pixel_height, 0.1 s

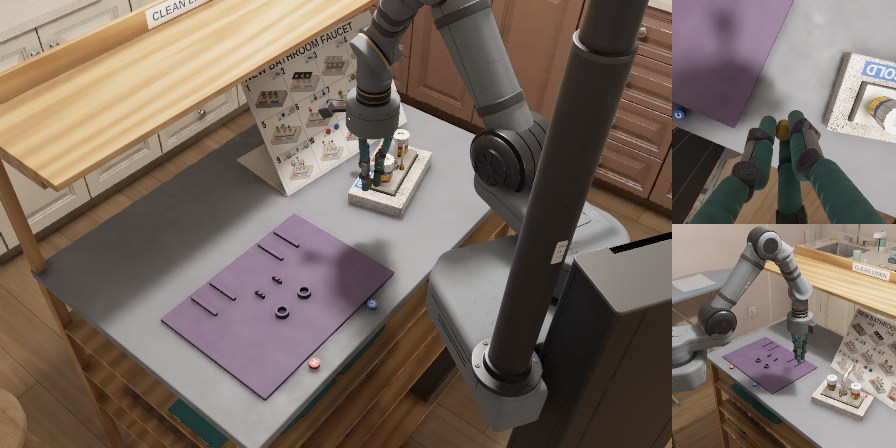R 71 909 1065, 0 100 -1, -51 0 86, 15. Base. Camera 1072, 0 70 72, 100 0 0

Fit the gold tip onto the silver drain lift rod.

R381158172500514500491 B500500500
